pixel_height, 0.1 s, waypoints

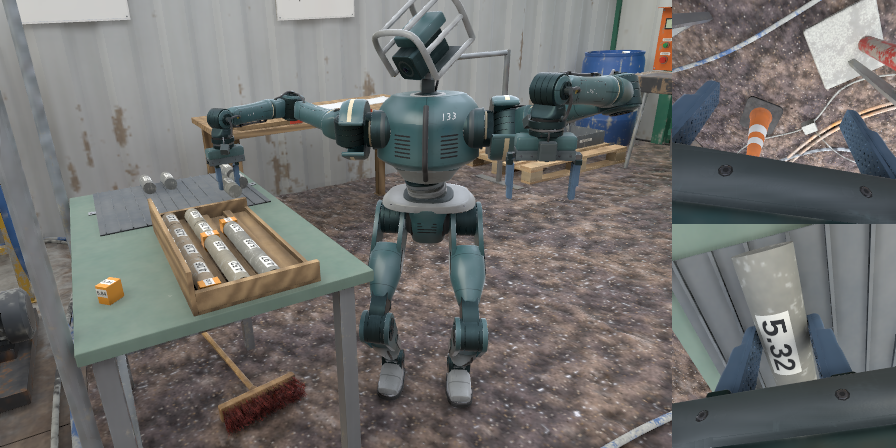R -363 451 1532, 0 100 1, -89 1 -46, 42. L 406 344 995, 0 100 0, 98 0 -21, 110. Base. Camera 507, -2 37 93, 100 5 0

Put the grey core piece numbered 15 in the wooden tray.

R227176082499500501490 L539192164 B500500500
